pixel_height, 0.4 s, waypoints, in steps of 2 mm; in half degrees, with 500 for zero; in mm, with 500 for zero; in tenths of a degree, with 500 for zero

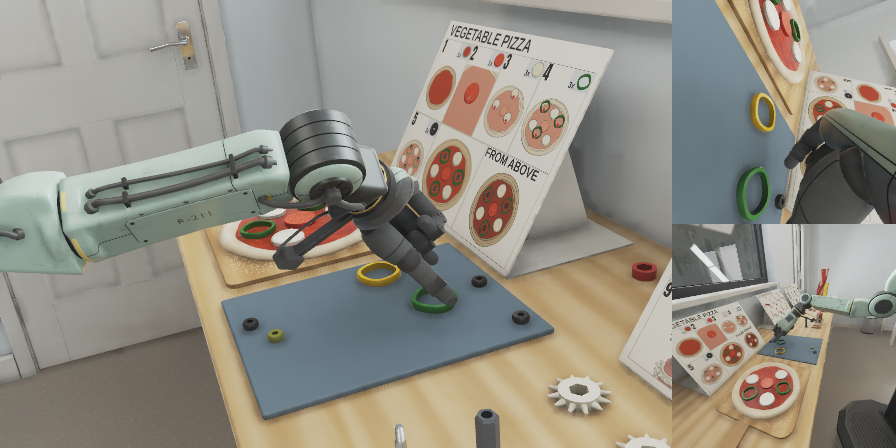R 70 392 747, 57 82 4, -7 0 100, 53, tips 20 7 148, 19 106 150, 8 52 89, -13 48 79. Base. Camera 1299, -5 39 92, 99 12 0

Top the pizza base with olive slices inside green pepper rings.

R436277450500500500496t500504500i500496500m500500499r500500500
